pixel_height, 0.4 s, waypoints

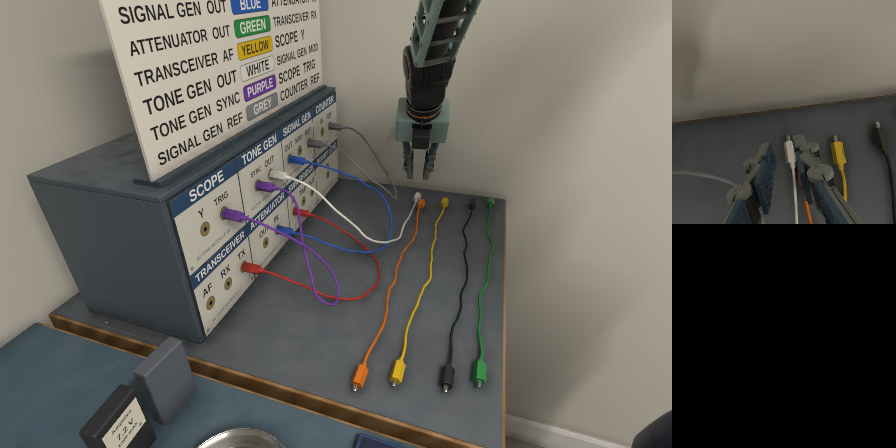R 173 356 821, 11 87 49, 98 0 -21, 22. Camera 440, -1 51 86, 100 3 0

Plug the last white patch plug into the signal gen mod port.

R417176065501510500500
